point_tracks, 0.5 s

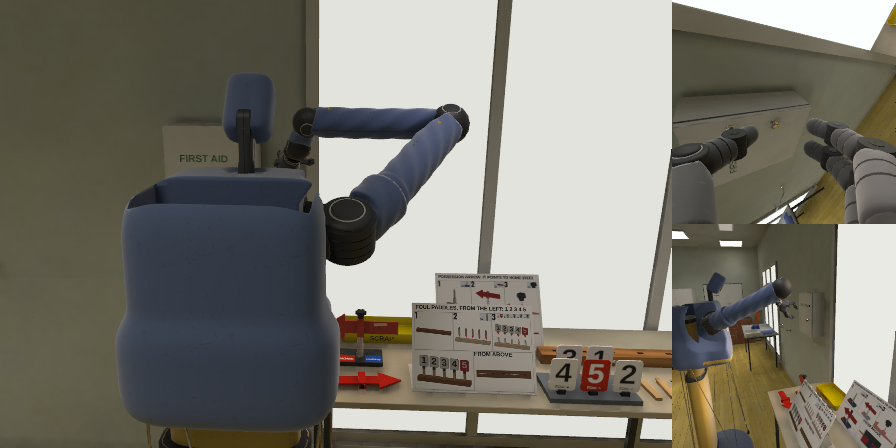R -197 -162 2006, -30 29 91, 10 96 -27, 57, tips 0 -43 176, 15 37 177, -15 37 177. Base. Camera 1040, 1 -97 -25
0: (287.0, 164.2, 1.897)
1: (278.6, 167.2, 2.016)
2: (280.2, 187.6, 1.995)
3: (0.000, -0.043, 0.176)
4: (0.015, 0.037, 0.177)
5: (-0.015, 0.037, 0.177)
base: (0.000, 0.000, 0.000)

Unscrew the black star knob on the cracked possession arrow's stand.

0: (311.3, 186.7, 1.930)
1: (312.4, 195.5, 2.055)
2: (300.7, 211.8, 2.016)
3: (0.000, -0.043, 0.177)
4: (0.015, 0.042, 0.178)
5: (-0.015, 0.042, 0.178)
